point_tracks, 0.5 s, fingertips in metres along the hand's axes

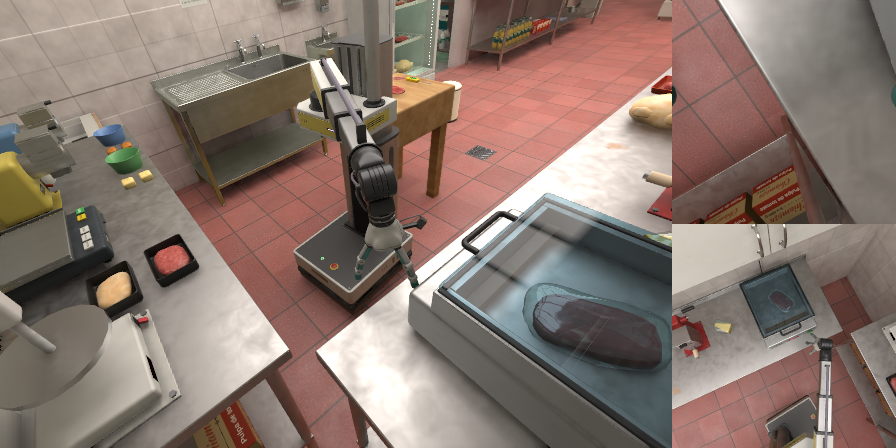R 136 110 808, 20 80 56, -37 60 -71, 142, tips 0 -82 147, 71 41 147, -71 41 147. Camera 704, -11 -75 -66
0: (383.0, 229.2, 0.740)
1: (396.1, 245.8, 0.865)
2: (379.7, 290.3, 0.750)
3 thumb: (0.000, -0.082, 0.147)
4 index: (0.071, 0.041, 0.147)
5 middle: (-0.071, 0.041, 0.147)

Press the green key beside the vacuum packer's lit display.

0: (389.7, 234.1, 0.727)
1: (401.8, 249.9, 0.853)
2: (386.0, 296.1, 0.738)
3 thumb: (0.000, -0.083, 0.147)
